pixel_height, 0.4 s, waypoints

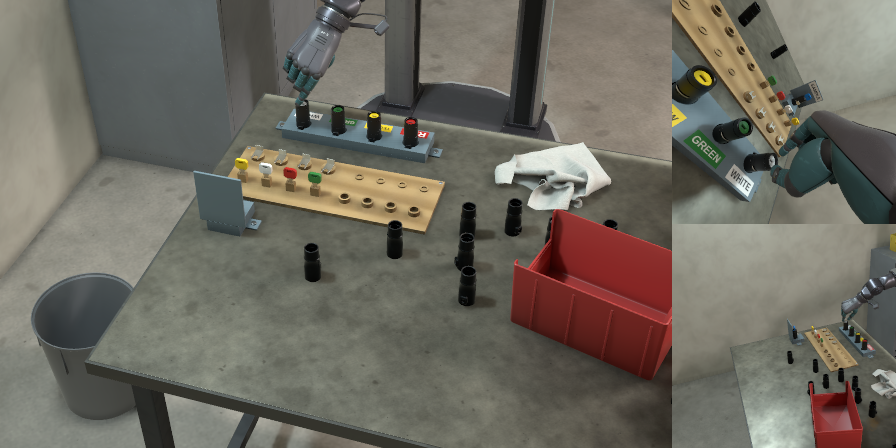R -91 1112 1640, -38 92 9, -32 -4 -95, 0, tips 15 34 122, 16 66 123, 7 32 70, -7 28 64, -17 31 57. Base. Camera 1192, -2 66 75, 100 3 0

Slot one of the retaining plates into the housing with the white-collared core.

R302093080501500499510t500493500i499505500m500501508r499501506l500500511 B501500500
